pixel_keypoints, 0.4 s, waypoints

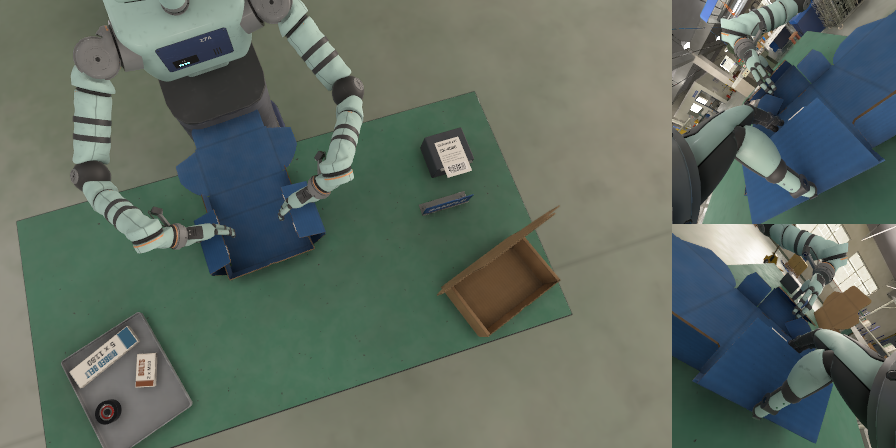R -335 33 1187, 13 22 97, 97 -22 -8, 81, tips 12 -8 104, 18 89 104, 3 89 106. L -111 -46 1209, -13 31 94, 86 -43 26, 81, tips 13 11 102, 18 -89 104, 3 -90 105. Base. Camera 1259, 0 -25 -97

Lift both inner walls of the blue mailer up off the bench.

R344513511359527512382517504t501513501i500484502m500487500 L478443517481463512458479509t500480502i500513501m500513500 B500500500
